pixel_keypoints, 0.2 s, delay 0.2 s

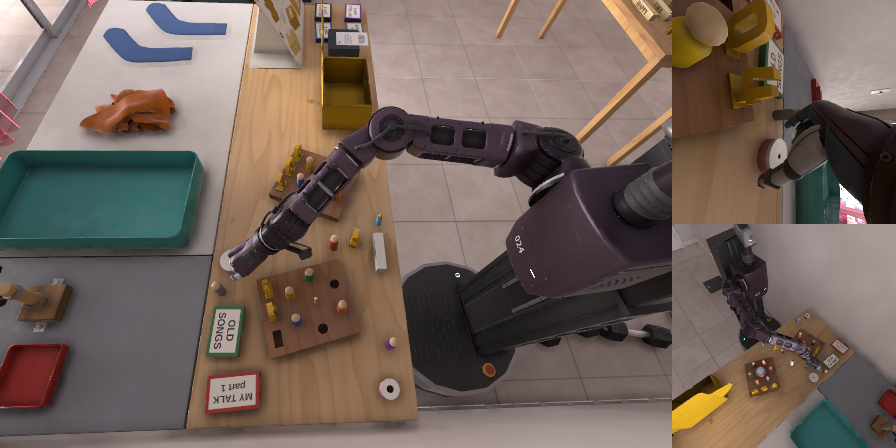R -217 95 762, -40 14 91, -64 66 -39, 50, tips 13 -3 104, 13 82 105, 5 37 62, -8 34 56, -18 32 50. Camera 775, 4 -47 -88

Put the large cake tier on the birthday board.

R419555522411540506394571507t500500500i500500500m500500500r500500499l500500500
